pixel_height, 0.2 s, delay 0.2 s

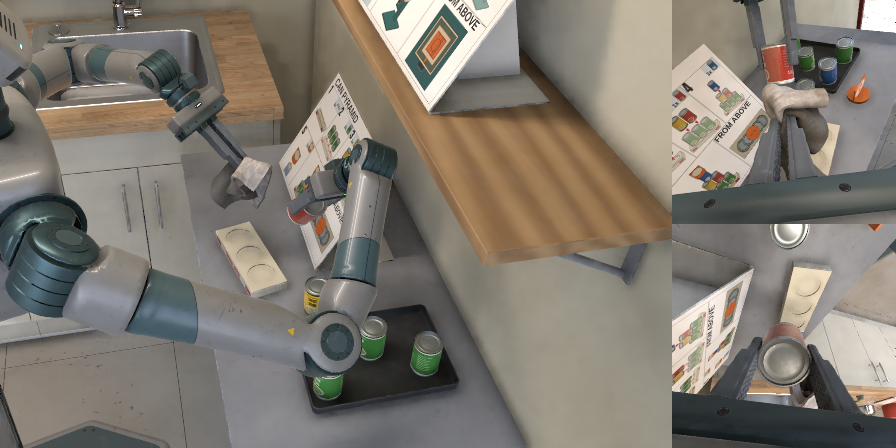R 0 996 1208, -43 78 44, -84 -18 -51, 57. L -141 969 1303, 69 61 -39, -57 14 -81, 9. Base. Camera 1225, 4 65 76, 100 -6 0

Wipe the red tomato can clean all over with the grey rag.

R307204230502498499490 L268185229496501493497 B500500500
